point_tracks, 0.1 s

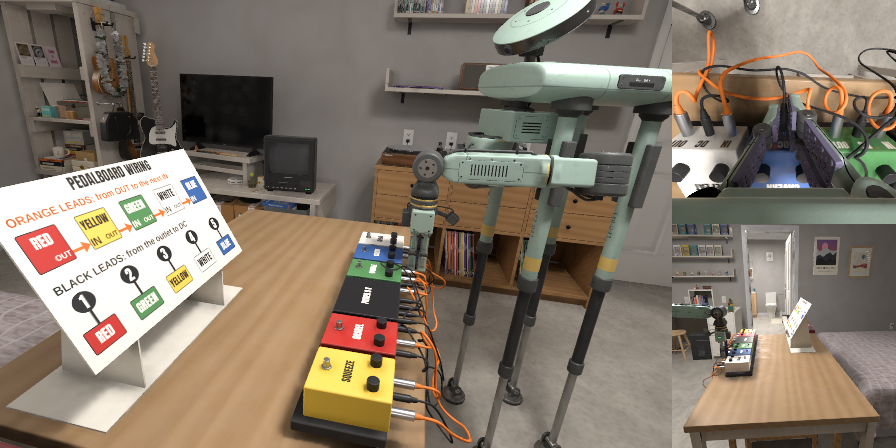R 201 98 935, -4 94 33, -19 32 -93, 9. Base. Camera 1216, 5 -94 -33
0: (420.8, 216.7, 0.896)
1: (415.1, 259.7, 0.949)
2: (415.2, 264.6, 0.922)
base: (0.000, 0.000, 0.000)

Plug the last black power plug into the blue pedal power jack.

0: (417.7, 216.3, 0.897)
1: (412.1, 260.0, 0.946)
2: (412.2, 263.3, 0.927)
